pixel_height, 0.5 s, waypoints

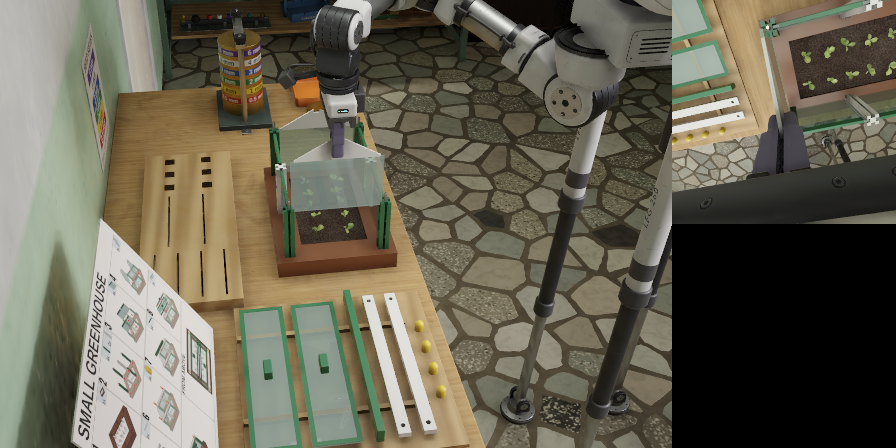R 11 749 1192, 0 100 0, -15 0 99, 3. Base. Camera 1013, 1 61 79, 100 -1 0

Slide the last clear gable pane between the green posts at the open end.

R335180197500500500497
